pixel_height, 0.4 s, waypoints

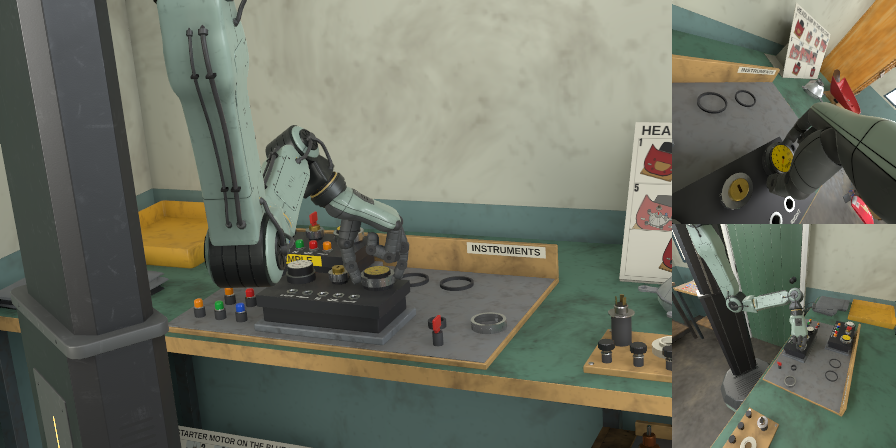R 12 643 1816, 0 100 1, 100 0 5, 34, tips 19 20 149, 20 91 150, 8 54 76, -13 51 67. Base. Camera 747, -3 29 96, 100 9 0

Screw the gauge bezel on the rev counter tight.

R377271104499543500501t501500500i500501500m500500500r500500500 B500500500
